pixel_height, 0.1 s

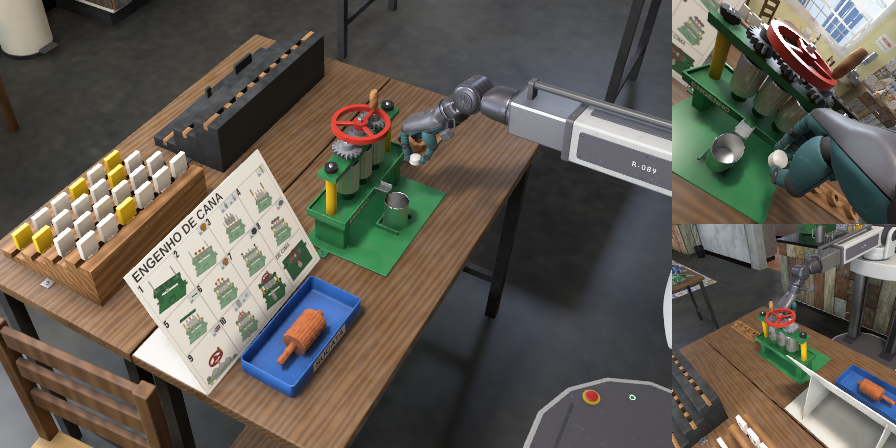R 177 1156 1385, 0 100 0, -86 0 51, 18, tips 15 30 122, 24 64 123, 6 63 122, -8 29 64, -17 31 57. Base. Camera 1324, 0 70 71, 100 0 0

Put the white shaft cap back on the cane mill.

R413137222500500500485t502515495i498492498m500493497r500500499l501500501 B500500500
